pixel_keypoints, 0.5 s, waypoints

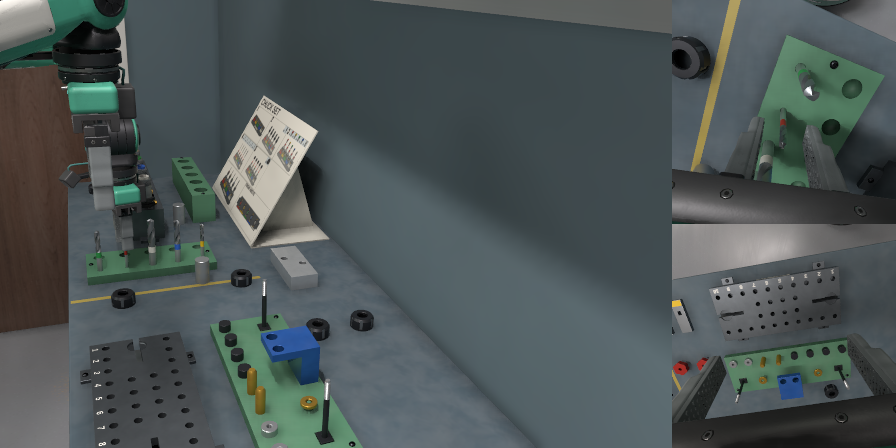R -278 -49 703, -5 92 38, -40 -37 84, 110. L -415 31 1166, -5 92 38, -55 -34 76, 36. Base. Camera 568, 6 -92 -38

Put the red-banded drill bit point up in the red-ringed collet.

R255283500270464500262413500 L284436501288520489291525512 B500500500
